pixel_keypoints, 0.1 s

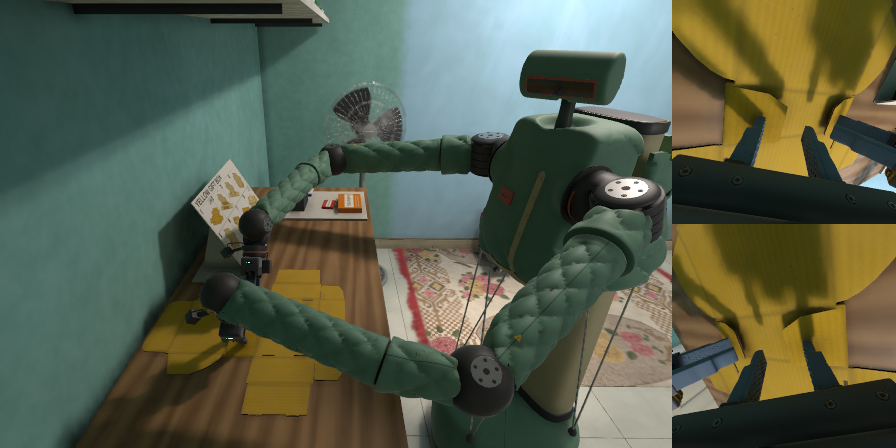R -222 209 1049, -1 100 -6, 1 6 100, 45. L -225 257 953, 1 56 83, 2 -83 56, 45. Base. Camera 689, 0 -90 -44

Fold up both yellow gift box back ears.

R418529503414597499421593506 L393620466407627472403672466 B500500500
